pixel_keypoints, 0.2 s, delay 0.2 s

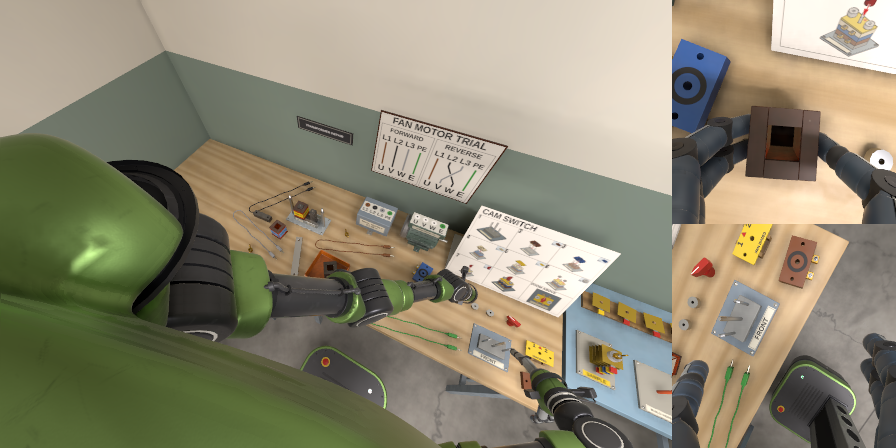R 501 420 664, 23 41 88, 12 89 -44, 126, tips 0 -75 146, 12 74 147, -12 74 147. L 430 246 950, 13 20 97, 93 30 -19, 44, tips 0 30 144, 12 -31 146, -12 -31 146. Camera 983, 0 -53 -85

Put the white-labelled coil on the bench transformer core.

R712750500i500500500m500500500 L624599499619600500606593497t500480494i500518496m500517496
